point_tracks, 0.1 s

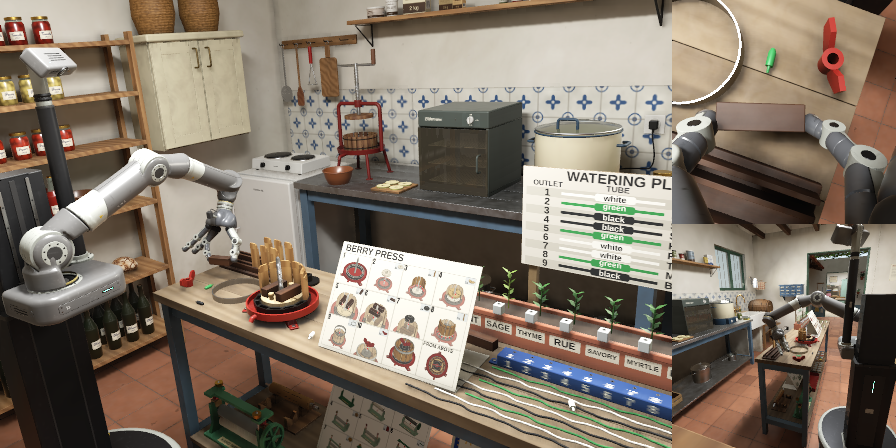R -443 118 2120, -13 98 -16, -91 -6 40, 83, tips 0 -77 174, 30 125 157, 0 28 180, -30 125 156. Base. Camera 799, -8 -95 -30
0: (221.0, 223.1, 2.140)
1: (227.2, 255.9, 2.100)
2: (204.4, 253.6, 2.141)
3: (0.000, -0.077, 0.174)
4: (0.030, 0.125, 0.157)
5: (0.000, 0.028, 0.180)
6: (-0.030, 0.125, 0.156)
base: (0.000, 0.000, 0.000)

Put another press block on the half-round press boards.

0: (230.8, 219.7, 2.108)
1: (230.3, 253.2, 2.069)
2: (214.4, 249.4, 2.122)
3: (0.000, -0.058, 0.179)
4: (0.030, 0.128, 0.153)
5: (0.000, 0.011, 0.175)
6: (-0.030, 0.128, 0.154)
